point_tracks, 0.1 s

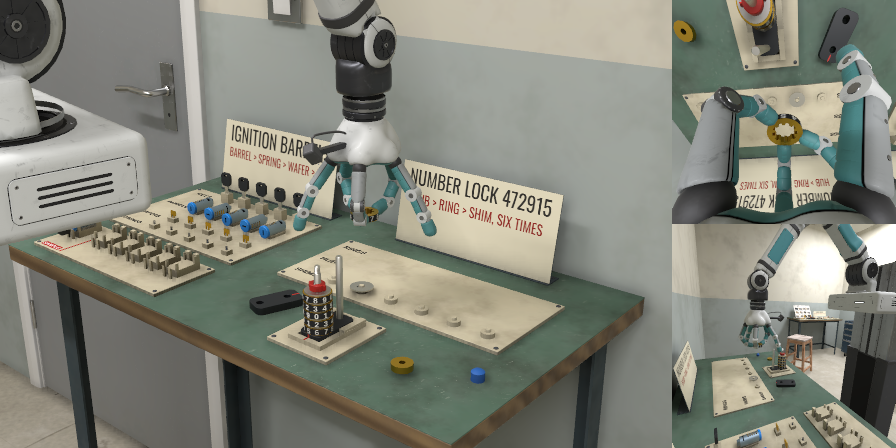R 42 -8 1328, 2 93 36, 18 -35 92, 34, tips 0 -25 132, 89 -29 145, 15 20 132, -14 20 132, -94 -31 143. Base. Camera 593, -1 -94 -35
0: (363.5, 136.1, 1.285)
1: (361.4, 224.2, 1.303)
2: (367.2, 211.0, 1.353)
3: (0.000, -0.025, 0.132)
4: (0.089, -0.029, 0.145)
5: (0.015, 0.020, 0.132)
6: (-0.014, 0.020, 0.132)
7: (-0.094, -0.031, 0.143)
base: (0.000, 0.000, 0.000)

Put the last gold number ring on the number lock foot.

0: (350.9, 141.6, 1.259)
1: (352.1, 229.7, 1.283)
2: (352.3, 219.9, 1.319)
3: (0.000, -0.018, 0.129)
5: (0.012, 0.015, 0.129)
6: (-0.010, 0.015, 0.130)
7: (-0.094, -0.030, 0.143)
